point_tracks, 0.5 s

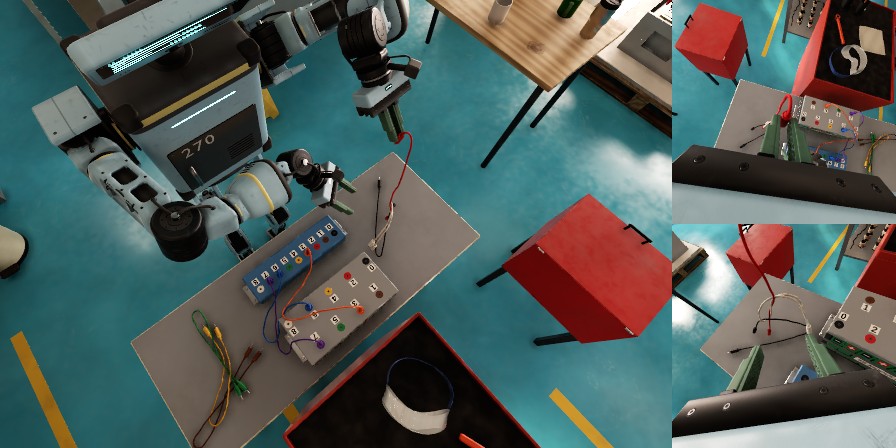R 40 -67 1006, 68 38 62, -13 90 -41, 59. L 129 -195 765, 39 71 58, -73 63 -28, 11. Base. Camera 1149, 2 -39 -92
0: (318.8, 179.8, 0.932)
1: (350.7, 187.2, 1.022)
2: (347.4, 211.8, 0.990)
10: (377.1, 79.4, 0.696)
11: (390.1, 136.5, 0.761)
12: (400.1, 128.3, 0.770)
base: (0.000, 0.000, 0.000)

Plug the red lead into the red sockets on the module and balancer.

0: (318.8, 179.8, 0.932)
1: (350.7, 187.2, 1.022)
2: (347.4, 211.9, 0.990)
10: (379.4, 25.3, 0.621)
11: (390.3, 96.7, 0.668)
12: (399.6, 93.2, 0.671)
